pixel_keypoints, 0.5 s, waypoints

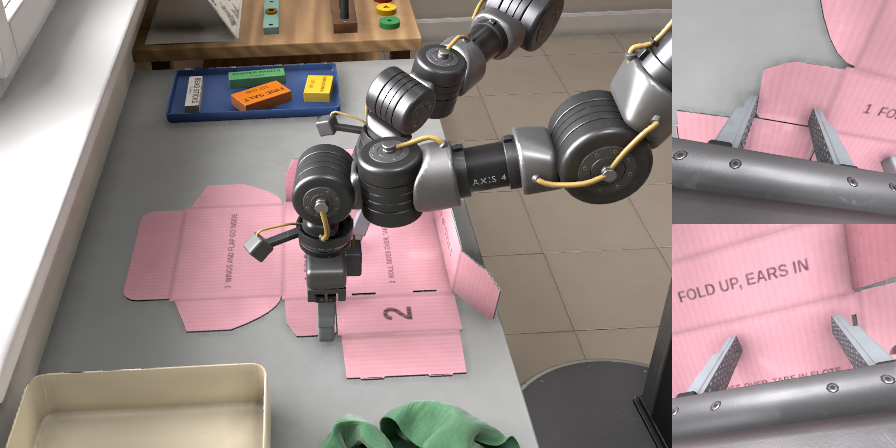R 24 -7 1323, -31 78 54, -4 -58 82, 99. L -14 118 1153, 0 79 61, -4 -61 79, 57. Base. Camera 775, -3 -82 -58

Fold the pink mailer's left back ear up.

R542406506518540506514468508 L485504497485583496486640500 B500500500
